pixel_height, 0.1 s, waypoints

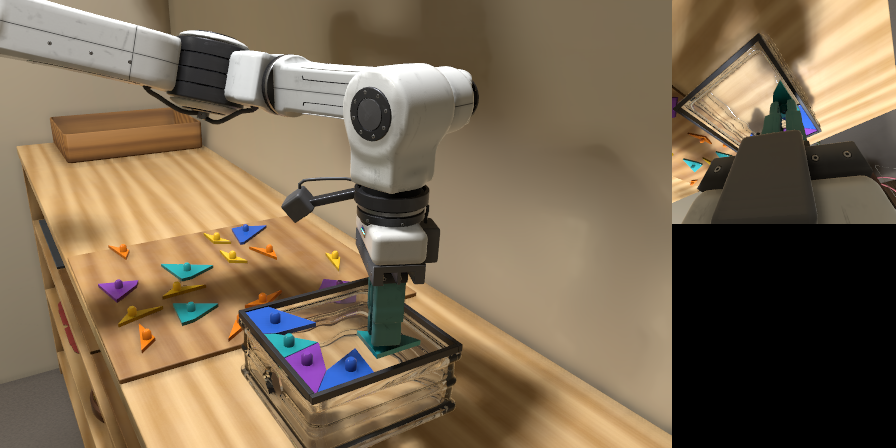R 55 317 518, 0 100 0, 13 0 -99, 11. Base. Camera 440, 1 37 93, 100 -2 0

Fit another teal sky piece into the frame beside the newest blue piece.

R383332117500500500489 B500500500
